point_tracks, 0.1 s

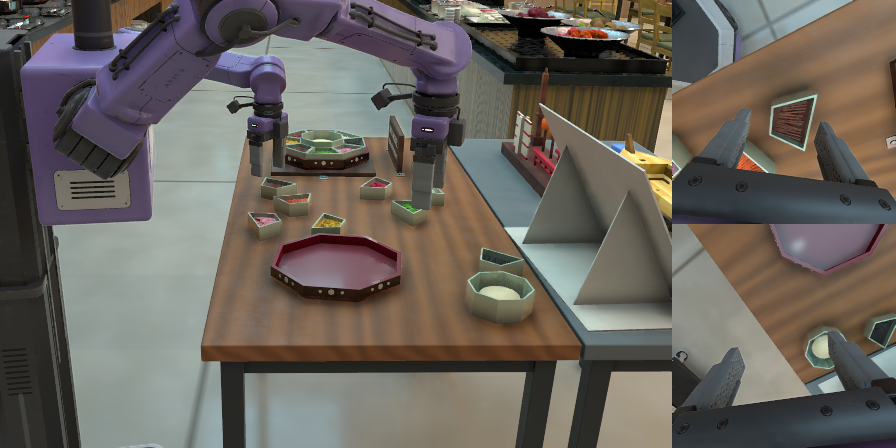R 143 -52 1156, -3 93 38, 31 -35 88, 94. L -157 -133 1738, -3 92 38, 53 -31 79, 73. Base. Camera 1413, 3 -93 -38
0: (433.7, 112.9, 1.111)
1: (419.9, 201.0, 1.106)
2: (434.7, 178.1, 1.207)
10: (267.0, 115.0, 1.692)
11: (279.0, 160.7, 1.774)
12: (254.9, 170.6, 1.701)
base: (0.000, 0.000, 0.000)

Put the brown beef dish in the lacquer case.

0: (433.9, 112.9, 1.111)
1: (420.0, 201.0, 1.106)
2: (434.8, 178.1, 1.207)
10: (271.0, 115.4, 1.694)
11: (282.2, 160.9, 1.778)
12: (259.6, 171.1, 1.702)
